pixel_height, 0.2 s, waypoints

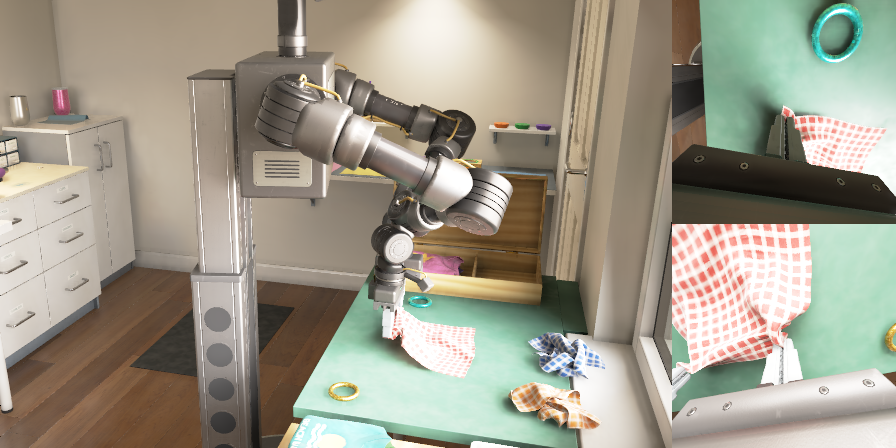R 120 689 1357, -1 100 1, -29 1 -96, 2. L 156 688 1516, 0 100 0, 97 0 -25, 2. Base. Camera 742, 0 31 95, 100 -1 0

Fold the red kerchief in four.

R394324071501500503501 L403295070500500503502 B500500500
